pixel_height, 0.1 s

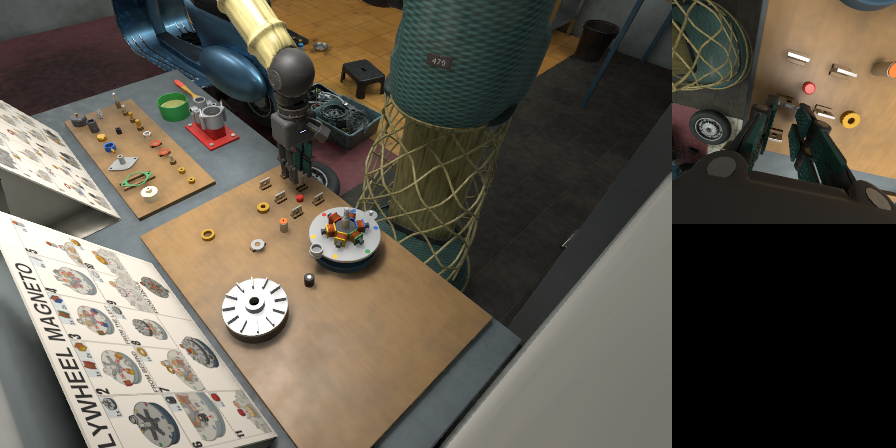R -72 590 705, 0 100 0, -75 0 -66, 25. Base. Camera 655, 2 74 67, 100 -3 0

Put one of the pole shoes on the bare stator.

R303173092500500500475 B500500500
